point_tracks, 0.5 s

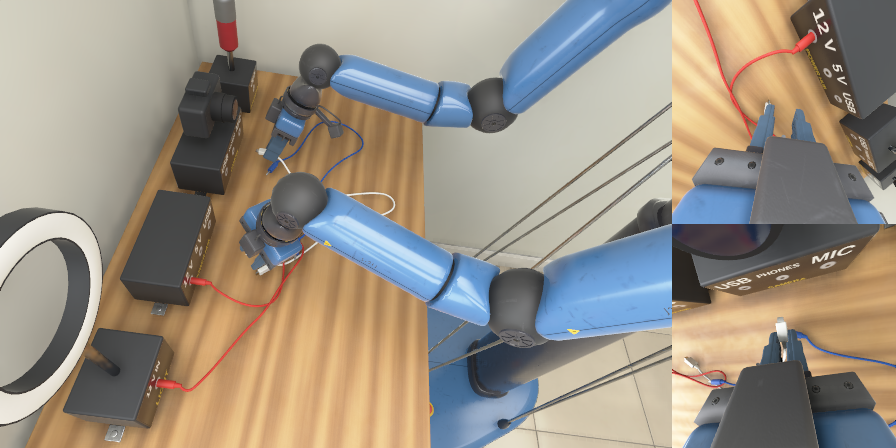R -136 -155 884, -48 56 67, 9 -73 68, 13. L -145 52 732, -43 37 82, -54 -83 10, 28. Base. Camera 731, 11 -55 -83
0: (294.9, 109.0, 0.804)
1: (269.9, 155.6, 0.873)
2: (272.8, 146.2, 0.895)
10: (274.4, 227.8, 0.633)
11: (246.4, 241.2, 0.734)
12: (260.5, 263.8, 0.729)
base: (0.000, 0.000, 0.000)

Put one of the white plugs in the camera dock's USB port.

0: (272.5, 136.0, 0.782)
1: (251.1, 174.5, 0.866)
2: (253.1, 167.4, 0.878)
10: (274.3, 228.0, 0.633)
11: (246.3, 241.4, 0.734)
12: (260.4, 264.0, 0.729)
